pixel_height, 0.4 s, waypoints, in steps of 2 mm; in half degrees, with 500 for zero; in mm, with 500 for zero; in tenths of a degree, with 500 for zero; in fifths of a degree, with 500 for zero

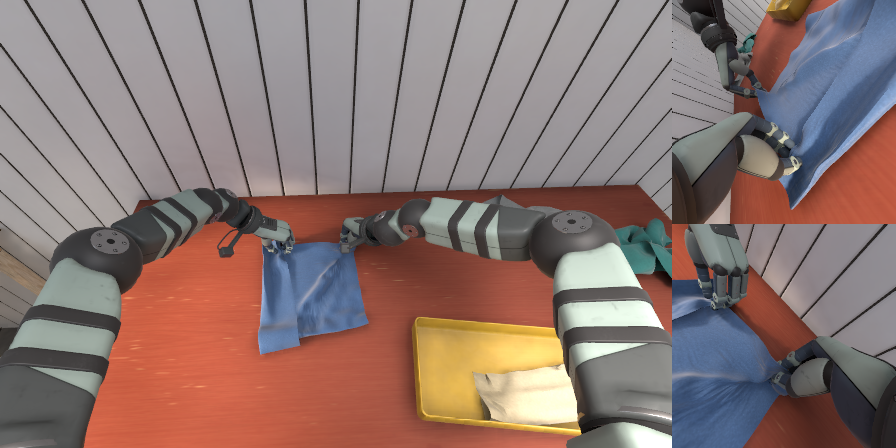R 24 651 469, -24 97 -7, -30 0 95, 0, tips 12 38 103, 19 43 106, 3 38 106, -11 38 102. L -139 665 469, 0 100 8, -100 1 -10, 10, tips 13 -27 104, 17 -52 105, 3 -47 106, -11 -48 102. Base. Head -3 50. Camera 1530, 0 77 64, 100 0 0

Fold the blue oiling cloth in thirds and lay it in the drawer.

R344246439500500501500t507534476i496476486m502488491r500500500 L278249431499499499490t500494500i500506500m501510499r500508500 B500500500
